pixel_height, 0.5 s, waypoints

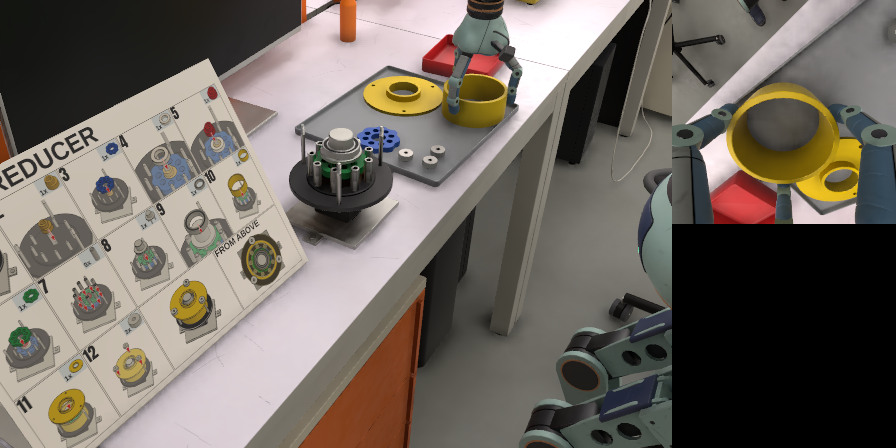R 248 612 1167, 0 100 0, -98 0 21, 108, tips 0 -63 147, 54 30 147, -53 30 147. Base. Camera 657, 0 61 79, 100 0 0

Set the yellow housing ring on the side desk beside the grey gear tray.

R473095041500500500508t500495500i504502500m496502500 B501500500
